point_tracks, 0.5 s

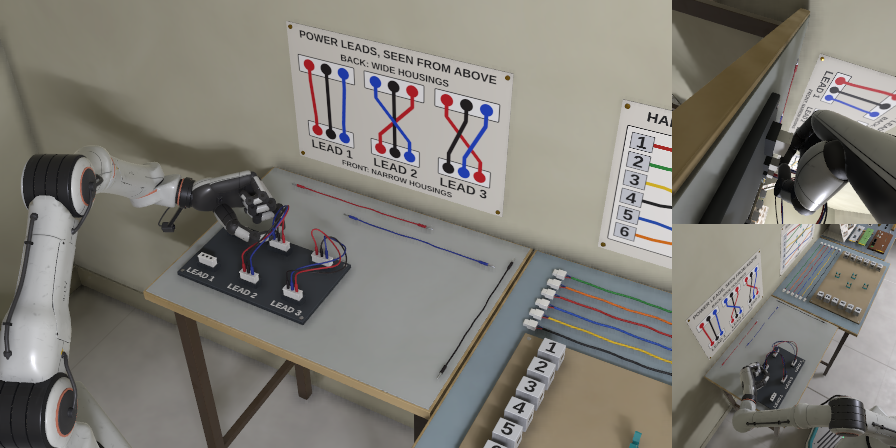R -125 26 1859, 70 65 -30, 70 -53 48, 0, tips 23 56 155, 26 75 158, 9 64 89, -15 61 80, -32 59 72. Base. Camera 2030, -6 -77 -64
0: (236.3, 198.6, 1.896)
1: (271.3, 238.2, 1.854)
2: (278.3, 233.1, 1.864)
3: (0.023, 0.056, 0.155)
4: (0.026, 0.075, 0.158)
5: (0.009, 0.064, 0.089)
6: (-0.015, 0.061, 0.080)
7: (-0.032, 0.059, 0.072)
base: (0.000, 0.000, 0.000)

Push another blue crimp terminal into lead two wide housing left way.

0: (236.4, 200.4, 1.896)
1: (271.2, 240.0, 1.854)
2: (278.3, 234.9, 1.864)
3: (0.023, 0.052, 0.155)
4: (0.026, 0.079, 0.158)
6: (-0.014, 0.061, 0.079)
7: (-0.030, 0.059, 0.073)
